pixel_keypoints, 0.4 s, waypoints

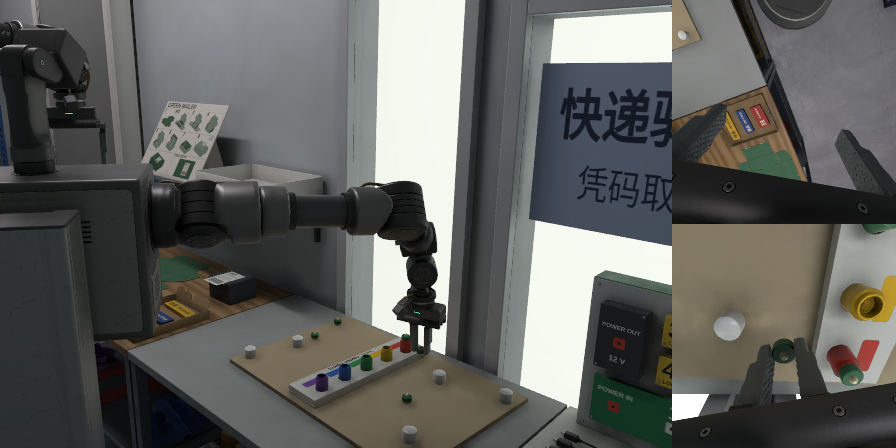R 211 306 1447, 4 95 31, -85 -13 50, 22. L -599 -149 1346, -1 97 25, -98 4 -19, 110. Base. Camera 737, 0 -97 -25

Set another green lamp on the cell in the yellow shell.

R553600511559668512547663509 L236324499212404500271402500 B500500500
